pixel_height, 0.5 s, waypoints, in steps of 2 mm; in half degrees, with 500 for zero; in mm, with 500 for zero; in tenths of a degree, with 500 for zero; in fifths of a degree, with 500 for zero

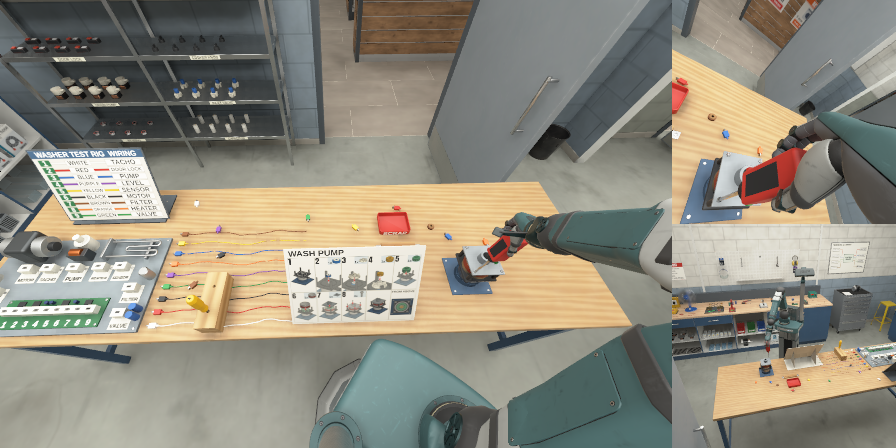R 462 592 341, 5 100 -2, 49 -1 87, 35, tips -1 20 125, 25 64 123, 7 76 123. Base. Head 35 56. Camera 915, 0 83 56, 100 0 0

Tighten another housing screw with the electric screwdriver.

R504244156500503502487t529534494i496483493m498481494 B500500500 E500500
